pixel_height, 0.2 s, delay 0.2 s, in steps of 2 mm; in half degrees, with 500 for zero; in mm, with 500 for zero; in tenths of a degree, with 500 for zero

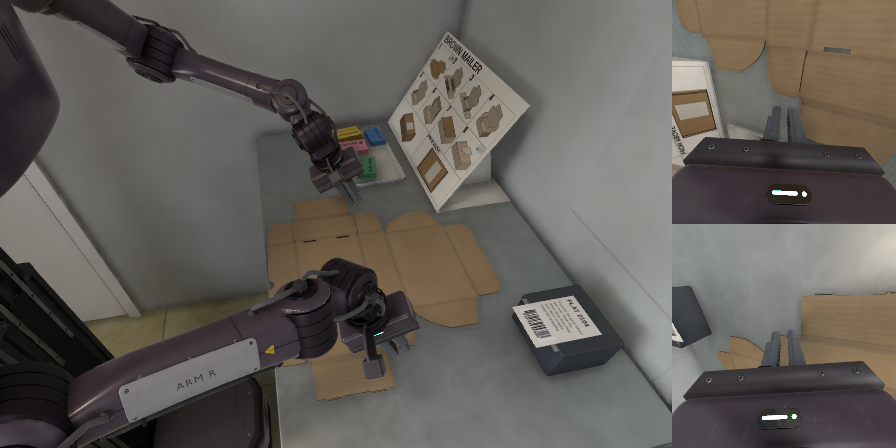R 91 615 319, 42 91 7, -89 42 -15, 10. L 28 614 699, 41 91 7, -90 42 -15, 10. Base. Camera 1456, -2 71 71, 100 2 0

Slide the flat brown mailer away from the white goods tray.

R397351409500500500490 L353204408500501500490 B500500500
